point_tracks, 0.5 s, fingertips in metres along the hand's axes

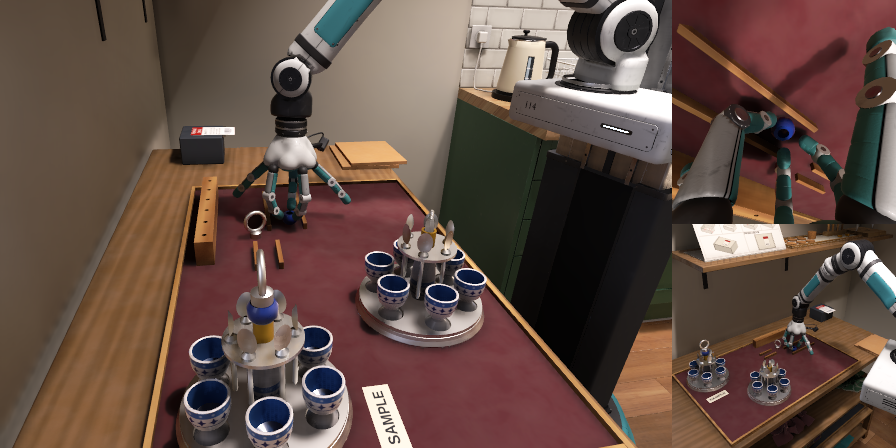R -93 -30 927, -6 93 37, -3 37 -93, 40, tips 0 -28 146, 112 -36 129, 16 22 146, -17 22 146, -112 -37 129. Base. Camera 431, 4 -89 -45
0: (289.7, 148.5, 0.882)
1: (290.3, 202.9, 0.955)
2: (286.7, 213.0, 0.899)
3 thumb: (0.000, -0.028, 0.146)
4 index: (0.112, -0.036, 0.129)
5 middle: (0.016, 0.022, 0.146)
6 ring: (-0.017, 0.022, 0.146)
7 little: (-0.112, -0.037, 0.129)
base: (0.000, 0.000, 0.000)

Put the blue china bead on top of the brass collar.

0: (290.0, 153.6, 0.887)
1: (290.2, 208.5, 0.952)
2: (287.4, 216.4, 0.910)
3 thumb: (0.000, -0.021, 0.146)
4 index: (0.112, -0.037, 0.129)
5 middle: (0.012, 0.016, 0.146)
6 ring: (-0.012, 0.016, 0.147)
